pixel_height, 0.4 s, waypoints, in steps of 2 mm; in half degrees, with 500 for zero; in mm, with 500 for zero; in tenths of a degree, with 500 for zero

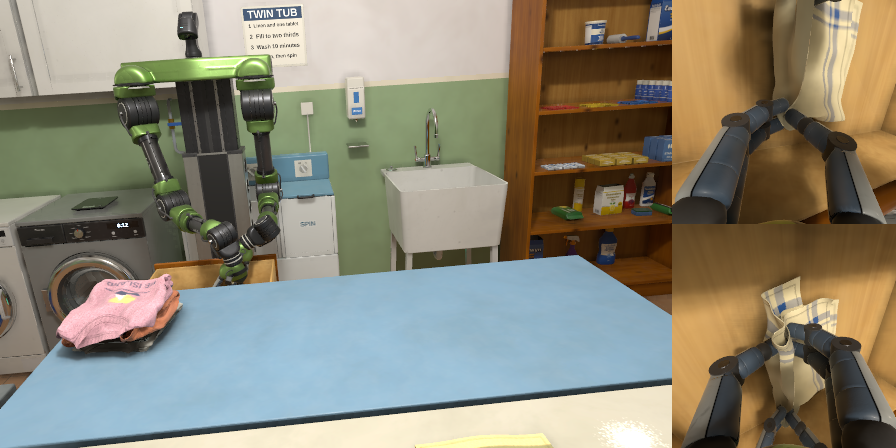R -419 716 1440, -41 91 -4, -91 -41 -8, 0, tips 0 -6 141, 12 10 144, -12 10 145. L -414 708 1569, -31 92 -24, -94 -33 -4, 0, tips 0 10 145, 12 -3 148, -12 -4 146. Base. Camera 1458, -2 31 95, 100 6 0

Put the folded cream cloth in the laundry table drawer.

R226301370500500504500t500516491i500485493m500482491 L235283372500500502500t500488495i500513494m500510496 B500500500
